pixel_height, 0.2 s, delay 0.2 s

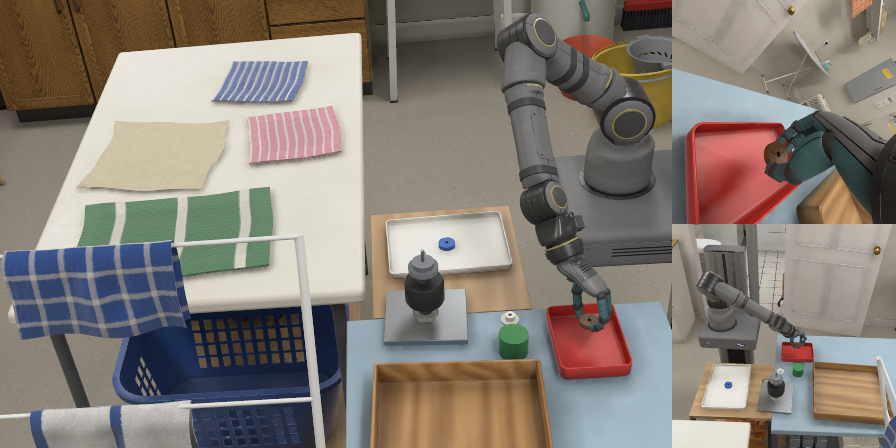R 324 1156 1239, -3 99 -11, 58 -7 -81, 25, tips 12 20 104, 18 59 106, 3 58 105. Base. Camera 1221, -6 59 80, 100 10 0

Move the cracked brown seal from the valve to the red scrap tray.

R586341021500500500486t500504500i500497499m501498499 B500500500
